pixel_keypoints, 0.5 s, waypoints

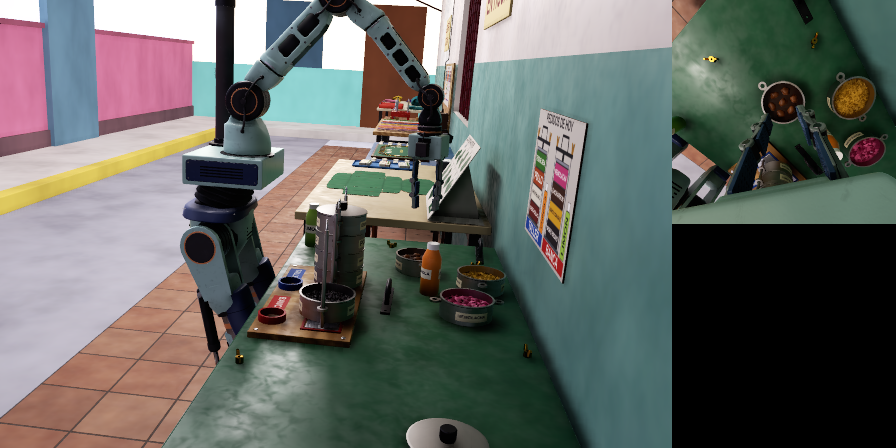R 243 -61 1700, -2 97 26, 86 15 -49, 45. Base. Camera 548, 5 -97 -25

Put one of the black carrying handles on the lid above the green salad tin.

R631434577618493572640495580 B500500500
